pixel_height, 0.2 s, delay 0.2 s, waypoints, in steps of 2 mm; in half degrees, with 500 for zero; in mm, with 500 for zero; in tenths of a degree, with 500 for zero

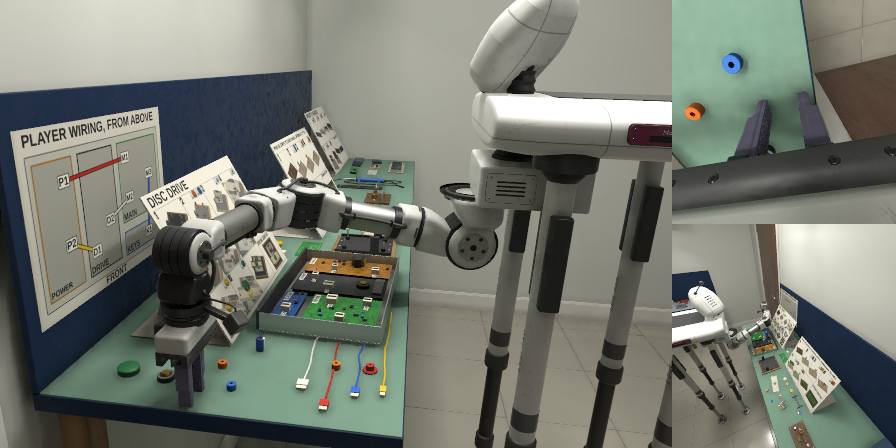R -205 480 681, 0 100 -1, -16 -1 -99, 29. Base. Camera 1312, 1 30 95, 100 -2 0

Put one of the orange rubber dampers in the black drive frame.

R190372431501500500500 B500500500
